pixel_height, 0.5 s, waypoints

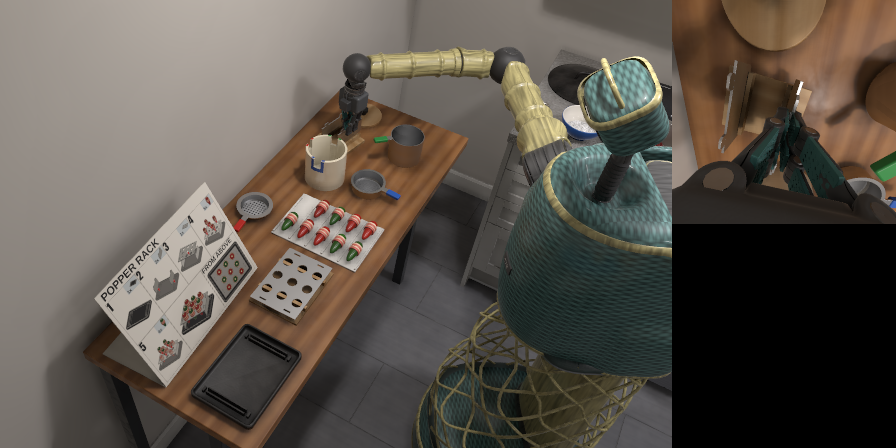R 135 1387 1695, -1 100 0, 75 1 -66, 2. Base. Camera 1464, 5 74 67, 100 -6 0

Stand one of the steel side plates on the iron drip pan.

R348109177500507500498 B500500500
